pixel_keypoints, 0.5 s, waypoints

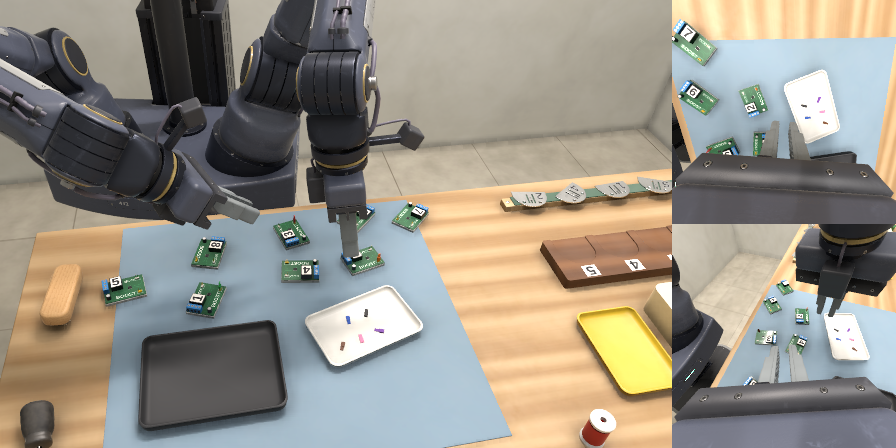R -121 -18 790, 64 29 71, 53 51 -68, 13. L 19 25 795, 9 82 57, 5 57 -82, 13. Camera 636, 4 -74 -67

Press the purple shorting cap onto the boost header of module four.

R293482431382494432393510428 L510531470545645469547616467
